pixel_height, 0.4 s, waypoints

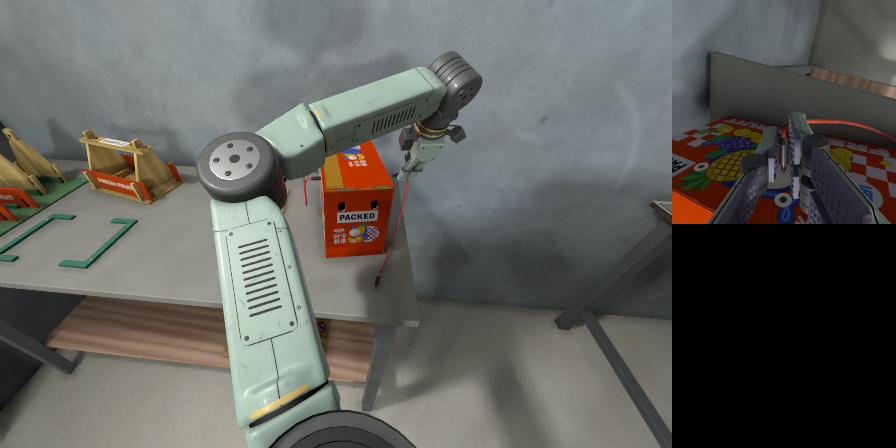R 178 318 575, -4 90 44, 9 44 -89, 8. Camera 496, 0 65 76, 100 0 0

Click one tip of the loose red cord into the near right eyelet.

R404171178500500500492
